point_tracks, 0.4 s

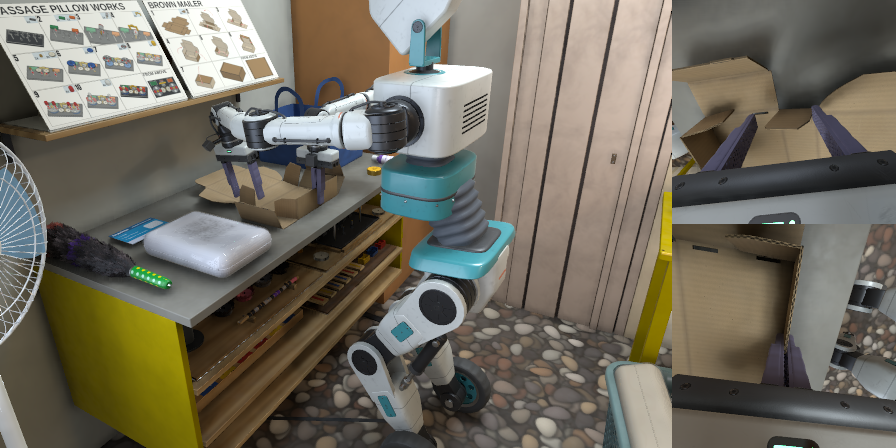R -55 -78 1616, 1 91 42, 86 20 -47, 3. L -273 -95 1583, 20 87 46, -84 -9 53, 87. Base. Camera 624, -2 -91 -42
0: (316.9, 162.4, 1.566)
1: (314.9, 197.8, 1.622)
2: (320.9, 199.1, 1.611)
10: (236.5, 157.2, 1.528)
11: (235.0, 191.8, 1.611)
12: (260.6, 193.8, 1.554)
base: (0.000, 0.000, 0.000)

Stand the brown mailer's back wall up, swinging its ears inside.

0: (316.7, 164.5, 1.570)
1: (315.3, 199.8, 1.624)
2: (320.6, 201.0, 1.615)
10: (245.9, 150.2, 1.500)
11: (244.1, 186.0, 1.582)
12: (270.2, 187.5, 1.525)
